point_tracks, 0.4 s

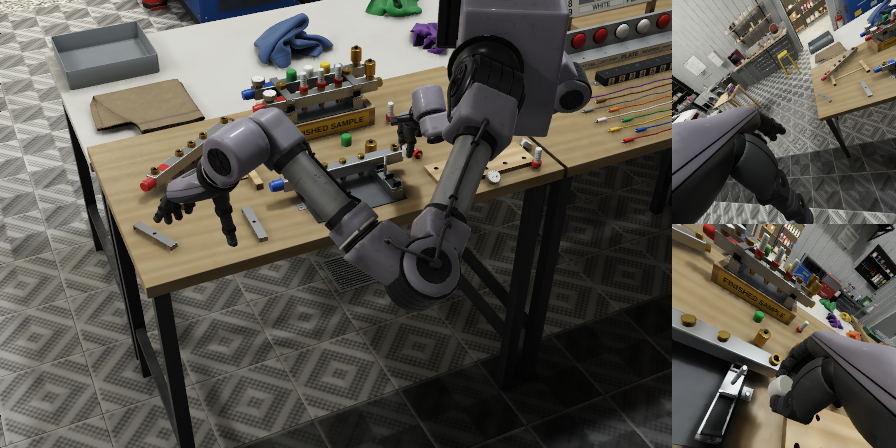R 183 -193 2256, 0 79 62, -19 -61 77, 22, tips 15 28 124, 22 65 125, 5 66 125, -12 41 57, -28 39 52. L -210 1 1432, 1 79 62, 75 40 -52, 96, tips 15 12 123, 26 -105 124, 5 -106 125, -16 -106 122, -40 -102 103. Base. Camera 1335, -1 -79 -61
0: (408.6, 107.2, 2.182)
1: (408.4, 152.4, 2.240)
2: (404.2, 143.5, 2.273)
3: (0.015, 0.028, 0.124)
4: (0.022, 0.065, 0.125)
5: (0.005, 0.066, 0.125)
6: (-0.012, 0.041, 0.057)
7: (-0.028, 0.039, 0.052)
10: (198.3, 162.5, 1.358)
11: (230.6, 238.3, 1.402)
12: (182.3, 209.8, 1.463)
13: (0.015, 0.012, 0.123)
14: (0.026, -0.105, 0.124)
15: (0.005, -0.106, 0.125)
16: (-0.016, -0.106, 0.122)
17: (-0.040, -0.102, 0.103)
base: (0.000, 0.000, 0.000)

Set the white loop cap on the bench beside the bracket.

0: (374.3, 93.6, 2.194)
1: (374.8, 137.3, 2.258)
2: (371.5, 131.8, 2.279)
3: (0.018, 0.048, 0.118)
4: (0.021, 0.054, 0.122)
5: (0.005, 0.057, 0.122)
6: (-0.011, 0.041, 0.056)
7: (-0.027, 0.040, 0.051)
10: (198.2, 162.5, 1.358)
11: (230.5, 238.2, 1.402)
12: (182.2, 209.7, 1.462)
